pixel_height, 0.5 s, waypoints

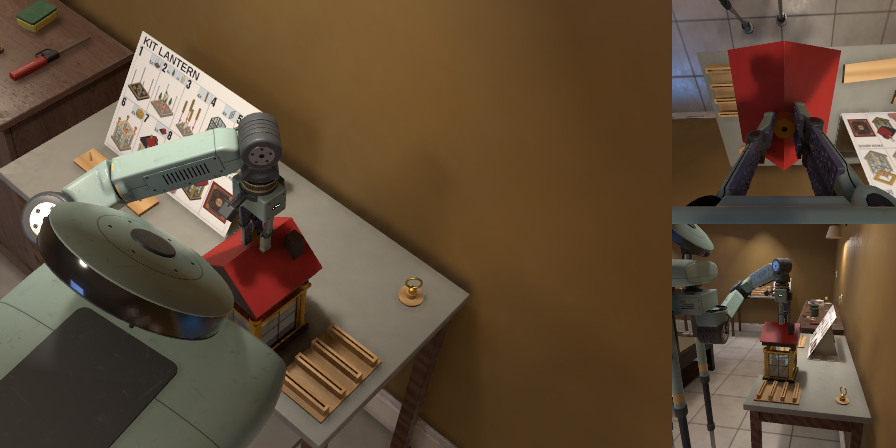R -42 1215 1012, 1 100 1, -73 0 69, 23. Base. Camera 1504, 6 75 65, 100 -8 0

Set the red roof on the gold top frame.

R258240280500501500490 B500500500
